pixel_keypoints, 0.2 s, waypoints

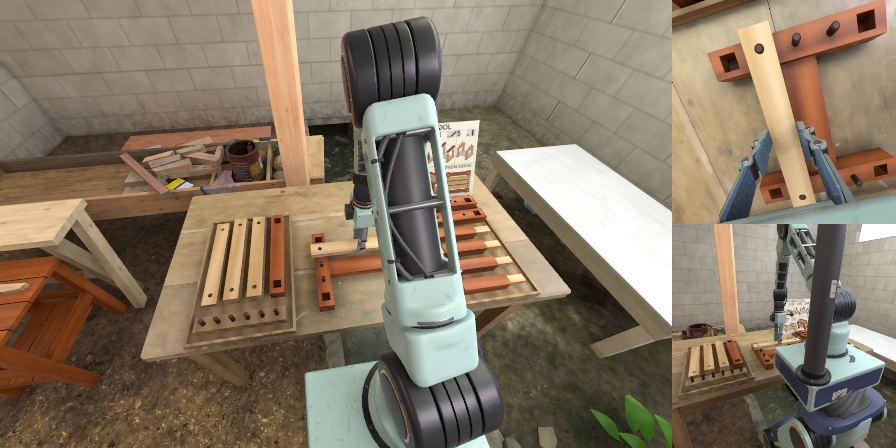R 76 57 831, 0 66 75, 15 75 -65, 43. Base. Camera 1457, 0 -66 -75

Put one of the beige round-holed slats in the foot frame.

R525484490520509495525535487 B500500500
